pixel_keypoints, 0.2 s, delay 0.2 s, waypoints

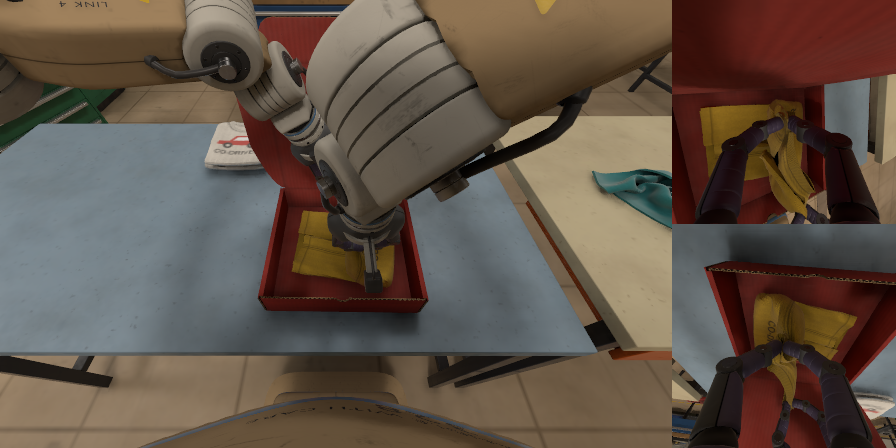R 45 36 416, 8 36 93, -100 5 7, 0, tips 0 -10 145, 0 6 144. L 22 -89 503, 43 33 84, 90 -23 -37, 1, tips 0 10 145, 0 -7 145. Base. Head 0 52. Camera 484, 0 -61 -79

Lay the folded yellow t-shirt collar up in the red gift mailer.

R508508568518542550503543550t500521488i500473483 L468396555500444552493446546t500491496i500512495 B500500500
